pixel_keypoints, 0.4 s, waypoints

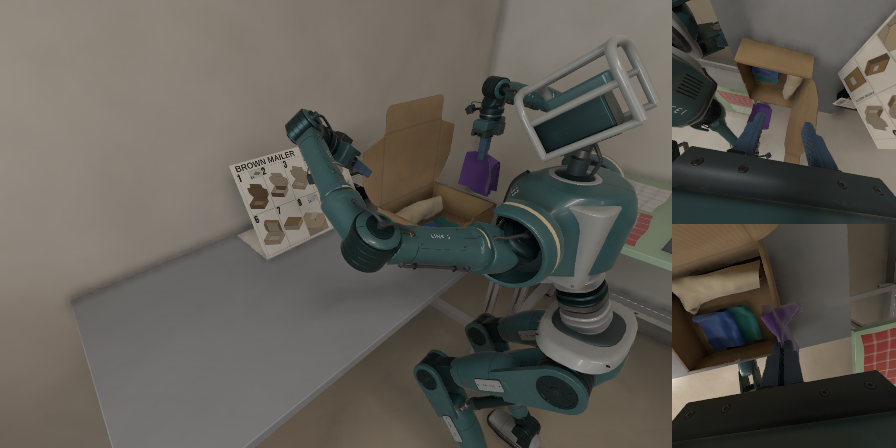R 478 -223 1101, 3 86 51, 77 -34 53, 3. L 58 -142 868, 61 30 74, -63 -38 67, 51. Base. Camera 624, -2 -86 -52

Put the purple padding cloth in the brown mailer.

R652341500641398497647395502 L492384500512411500531422500 B502473499
